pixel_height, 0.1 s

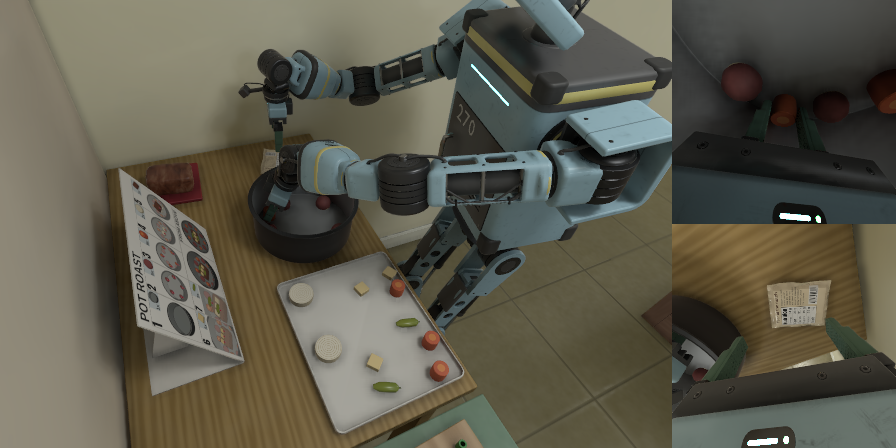R -119 680 989, 0 100 0, -19 0 98, 110. L -117 779 772, -35 93 6, -16 0 -99, 35. Base. Camera 808, 6 72 69, 100 -8 0

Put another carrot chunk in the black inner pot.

R276135129 L270210029500500500513 B500500500
